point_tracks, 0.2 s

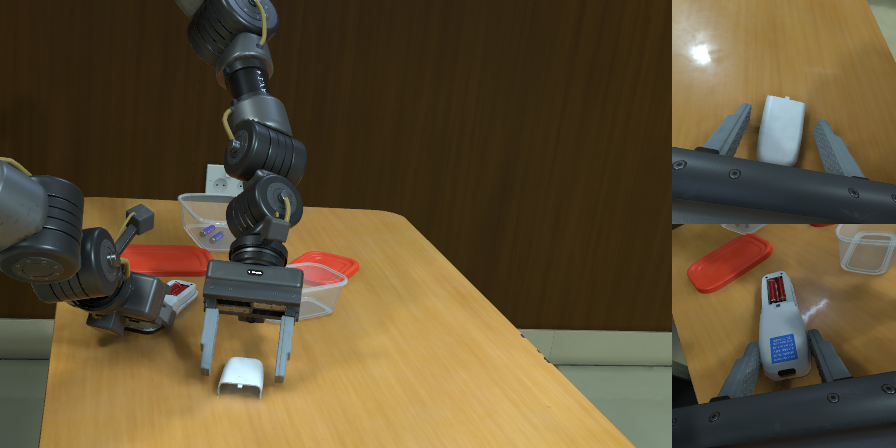R -236 108 1172, 15 32 94, 96 18 -22, 53. L -102 157 1053, -7 83 -55, -99 -11 -4, 71. Camera 474, 11 -95 -28
0: (106.2, 286.1, 1.060)
1: (116.2, 305.1, 1.180)
2: (170.6, 316.8, 1.164)
10: (255.0, 272.2, 1.119)
11: (201.4, 361.2, 1.051)
12: (283.3, 369.6, 1.055)

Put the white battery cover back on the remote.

0: (106.2, 286.4, 1.060)
1: (119.8, 306.1, 1.179)
2: (166.9, 316.2, 1.165)
10: (255.1, 272.8, 1.120)
11: (201.8, 361.9, 1.052)
12: (283.6, 370.2, 1.056)
